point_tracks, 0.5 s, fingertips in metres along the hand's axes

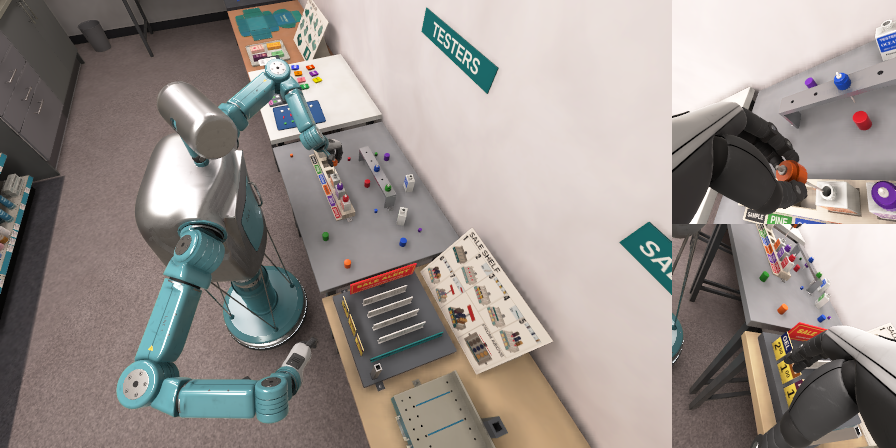R -97 386 861, 2 56 83, 42 -75 50, 96, tips 15 -12 123, 21 106 124, 4 106 125. L -8 -263 1319, 4 56 83, -57 69 -45, 19, tips 15 -30 125, 24 -64 125, 6 -65 125. Base. Camera 1114, -2 -56 -83
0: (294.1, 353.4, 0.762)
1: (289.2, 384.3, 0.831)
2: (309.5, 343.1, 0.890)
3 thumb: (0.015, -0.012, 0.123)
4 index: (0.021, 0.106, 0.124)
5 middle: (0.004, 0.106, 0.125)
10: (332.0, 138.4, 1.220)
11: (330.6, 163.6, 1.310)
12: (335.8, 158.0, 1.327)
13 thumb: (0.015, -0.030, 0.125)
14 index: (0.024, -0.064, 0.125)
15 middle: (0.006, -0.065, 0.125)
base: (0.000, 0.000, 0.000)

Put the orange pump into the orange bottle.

0: (294.2, 353.5, 0.761)
1: (289.2, 384.3, 0.831)
2: (309.6, 343.1, 0.890)
10: (331.9, 142.2, 1.236)
11: (331.9, 165.8, 1.329)
12: (335.0, 162.4, 1.340)
13 thumb: (0.017, -0.048, 0.119)
14 index: (0.022, -0.054, 0.122)
15 middle: (0.006, -0.057, 0.122)
